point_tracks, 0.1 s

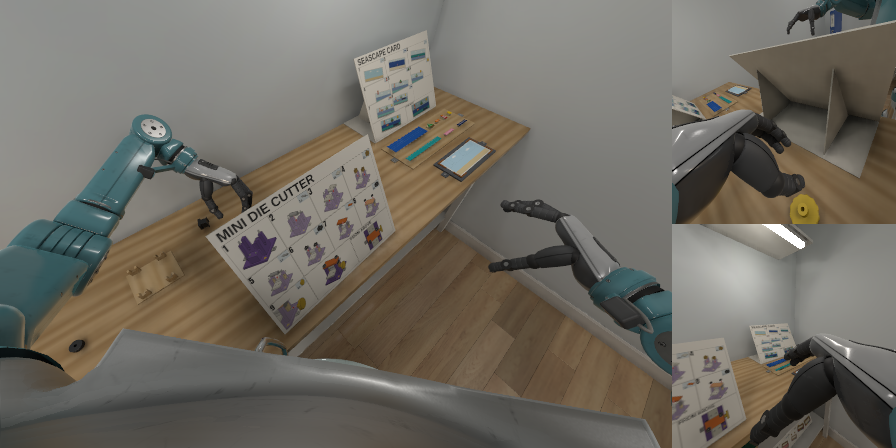R 294 21 423, -58 -2 81, 36 -91 23, 96, tips 15 -12 123, 21 106 124, 4 106 125. L -263 -32 607, 12 85 51, -96 22 -15, 45, tips 15 -17 124, 24 -77 126, 6 -77 125. Base. Camera 1477, 0 -58 -82
0: (604.3, 240.4, 0.325)
1: (495.6, 266.1, 0.409)
2: (508.6, 205.4, 0.436)
3: (0.015, -0.012, 0.123)
4: (0.021, 0.106, 0.124)
5: (0.004, 0.106, 0.125)
10: (212.9, 163.6, 0.546)
11: (217.3, 213.0, 0.602)
12: (243.8, 207.5, 0.612)
13: (0.015, -0.017, 0.124)
14: (0.024, -0.077, 0.126)
15: (0.006, -0.077, 0.125)
base: (0.000, 0.000, 0.000)

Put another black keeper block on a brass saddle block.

0: (592.8, 245.6, 0.340)
1: (490.3, 269.8, 0.424)
2: (502.9, 210.8, 0.451)
10: (215.6, 168.7, 0.558)
11: (219.7, 216.6, 0.614)
12: (245.6, 211.2, 0.624)
14: (0.023, -0.077, 0.125)
